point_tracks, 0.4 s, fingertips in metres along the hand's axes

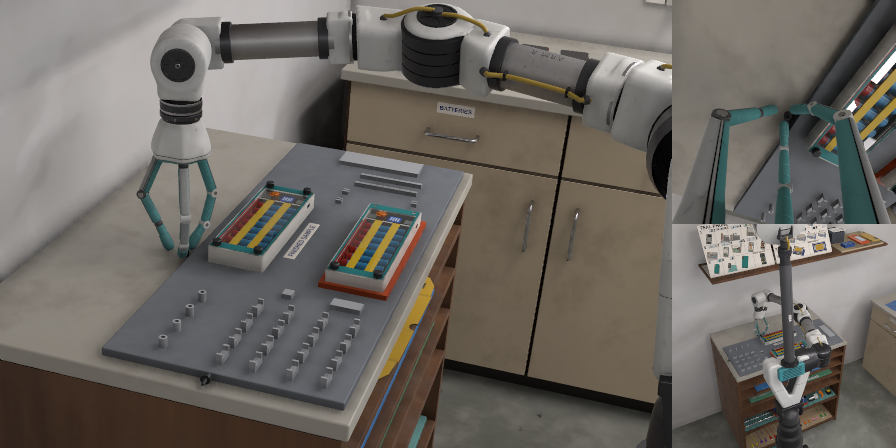R -232 32 1615, -6 90 43, 96 18 -23, 22, tips 0 -17 200, 15 9 199, -15 9 199. Base. Camera 757, 7 -90 -43
0: (179.9, 170.4, 1.563)
1: (167.0, 241.6, 1.619)
2: (192.6, 246.7, 1.610)
3 thumb: (0.000, -0.017, 0.200)
4 index: (0.015, 0.009, 0.199)
5 middle: (-0.015, 0.009, 0.199)
base: (0.000, 0.000, 0.000)

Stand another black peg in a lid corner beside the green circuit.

0: (179.6, 173.4, 1.564)
1: (167.2, 244.6, 1.620)
2: (191.5, 249.5, 1.611)
3 thumb: (0.000, -0.015, 0.200)
4 index: (0.013, 0.008, 0.199)
5 middle: (-0.013, 0.008, 0.199)
